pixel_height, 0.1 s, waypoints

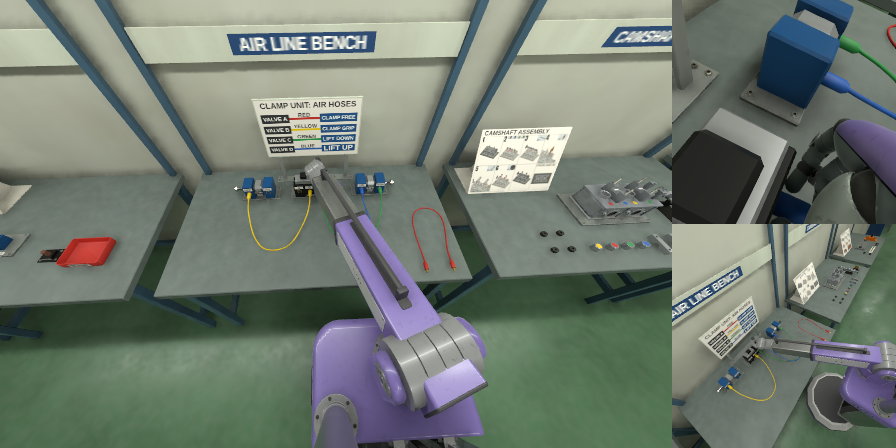R -26 816 740, -27 93 27, 96 27 3, 6, tips 16 30 103, 18 67 105, 7 33 74, -8 29 68, -18 31 59. Base. Camera 855, 0 82 57, 100 0 0

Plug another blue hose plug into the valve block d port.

R329192045501499500503t501497500i500502500m499502506r500501504l501500505 B500500500
